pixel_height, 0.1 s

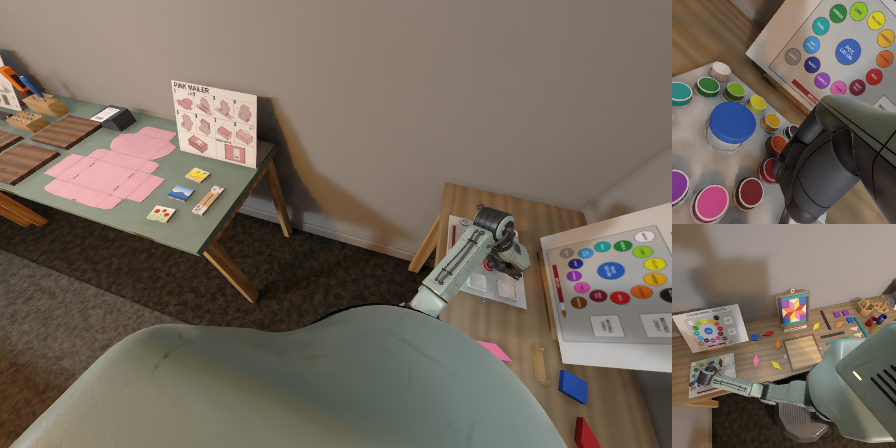R 519 725 338, 0 100 0, 98 0 -21, 0, tips 28 53 96, 24 56 148, 8 53 90, -13 48 80. Base. Camera 765, 0 82 57, 100 0 0

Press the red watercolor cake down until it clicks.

R493262048500500500500t500500500i499503501m500500500r500500500 B500500500
